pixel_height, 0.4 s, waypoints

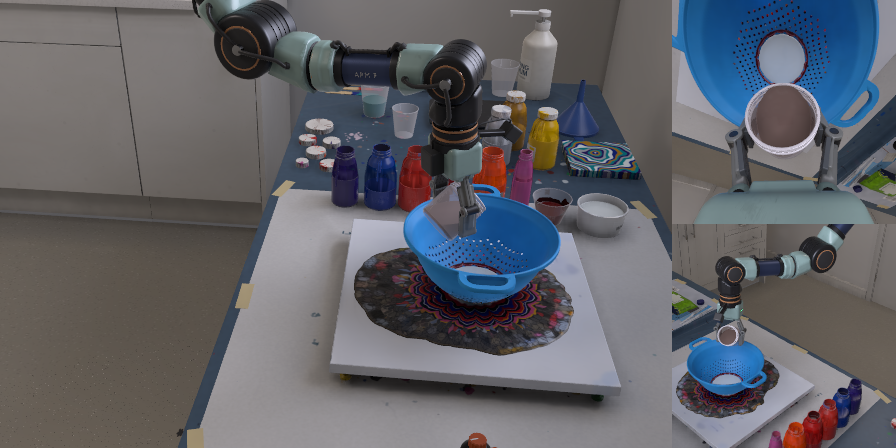R 181 598 996, 8 100 4, 41 0 -91, 62. Base. Camera 795, 0 52 85, 100 -1 0

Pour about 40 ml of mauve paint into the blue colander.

R454209208489500524490 B500500500
